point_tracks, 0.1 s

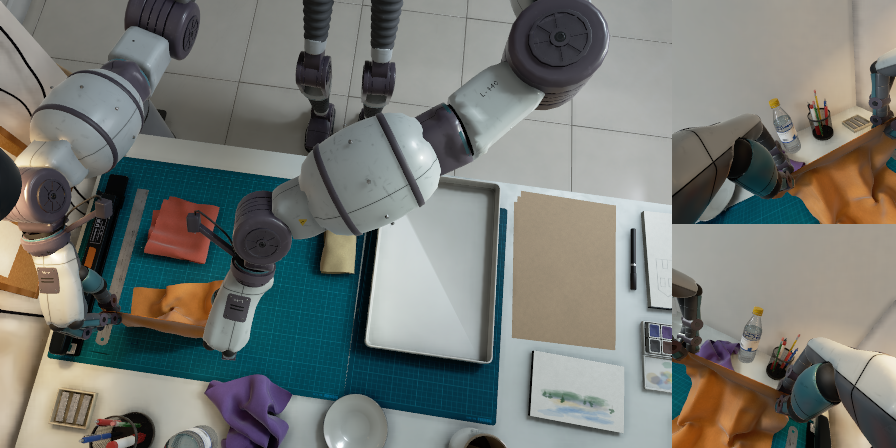R -393 157 862, 18 42 89, -10 91 -41, 0, tips 21 48 154, 31 63 155, 6 60 154. L -192 184 855, -23 36 90, 14 -91 40, 0, tips 24 -47 154, 30 -64 155, 6 -59 154. Base. Camera 1038, 1 -29 -96
0: (61.7, 293.0, 0.755)
1: (109.8, 307.9, 0.866)
2: (106.5, 319.2, 0.858)
3: (0.021, 0.048, 0.154)
4: (0.031, 0.063, 0.155)
5: (0.006, 0.060, 0.154)
10: (225.4, 317.2, 0.746)
11: (224.5, 324.6, 0.858)
12: (221.7, 336.1, 0.851)
13: (0.024, -0.047, 0.154)
14: (0.030, -0.064, 0.155)
15: (0.006, -0.059, 0.154)
base: (0.000, 0.000, 0.000)

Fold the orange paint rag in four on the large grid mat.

0: (60.9, 302.8, 0.760)
1: (108.8, 316.1, 0.871)
2: (105.4, 327.5, 0.863)
3: (0.023, 0.066, 0.148)
4: (0.029, 0.051, 0.151)
5: (0.006, 0.056, 0.152)
10: (226.1, 328.0, 0.752)
11: (225.3, 334.0, 0.864)
12: (222.6, 345.7, 0.856)
13: (0.023, -0.063, 0.149)
14: (0.029, -0.053, 0.152)
15: (0.006, -0.057, 0.153)
